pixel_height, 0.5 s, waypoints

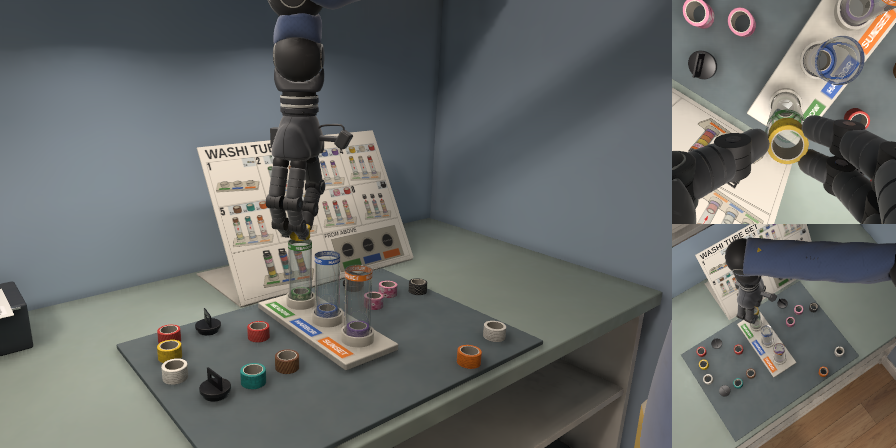R -56 275 907, 0 100 0, -38 0 -93, 24, tips 0 -23 176, 15 24 177, -15 23 178. Base. Camera 442, 0 29 96, 100 -1 0

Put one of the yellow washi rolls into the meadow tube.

R299225160500499501485t500508497i500495499m500493498 B500500500
